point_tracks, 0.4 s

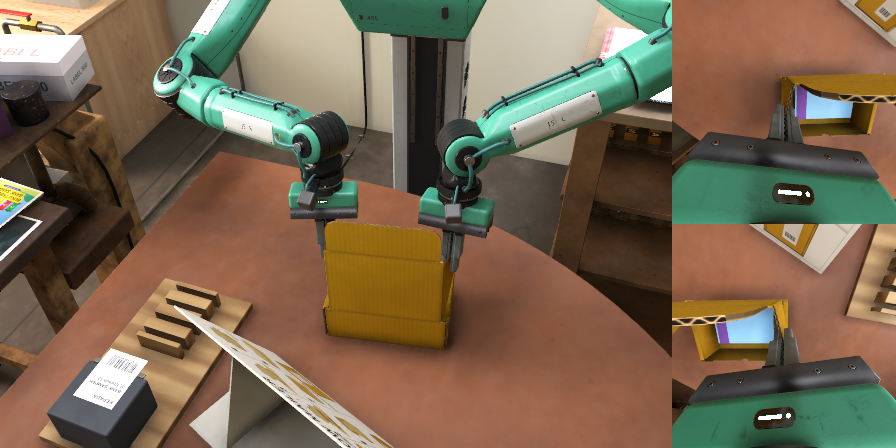R -15 44 1208, 5 87 49, -100 1 8, 2. L 191 64 1163, -1 86 51, -91 -21 35, 2. Base. Camera 1011, -7 -74 -67
0: (322.3, 186.4, 1.149)
1: (332.9, 248.5, 1.208)
2: (320.1, 248.6, 1.209)
10: (456.7, 197.9, 1.103)
11: (443.4, 259.9, 1.167)
12: (456.4, 263.0, 1.160)
base: (0.000, 0.000, 0.000)

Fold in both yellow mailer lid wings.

0: (341.3, 180.7, 1.199)
1: (342.7, 247.8, 1.230)
2: (332.0, 246.0, 1.236)
10: (448.1, 189.1, 1.160)
11: (438.2, 257.3, 1.194)
12: (450.1, 258.0, 1.192)
